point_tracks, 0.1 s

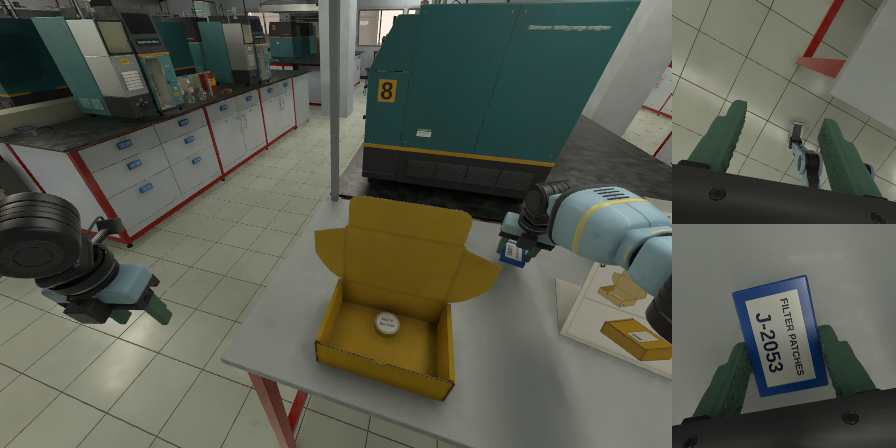R 479 77 701, 14 63 76, 85 31 -42, 55. L -320 153 433, 1 68 73, 100 1 -2, 60. Base. Camera 1394, 0 -80 -60
0: (532.2, 223.7, 0.609)
1: (497.4, 246.8, 0.717)
2: (529.0, 256.8, 0.685)
10: (92.2, 276.8, 0.345)
11: (165.9, 315.4, 0.432)
12: (118.5, 314.7, 0.433)
base: (0.000, 0.000, 0.000)

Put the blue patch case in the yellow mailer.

0: (531.9, 223.3, 0.610)
1: (499.4, 247.2, 0.715)
2: (526.4, 255.6, 0.688)
10: (92.4, 276.5, 0.345)
11: (166.1, 315.1, 0.432)
12: (118.7, 314.4, 0.434)
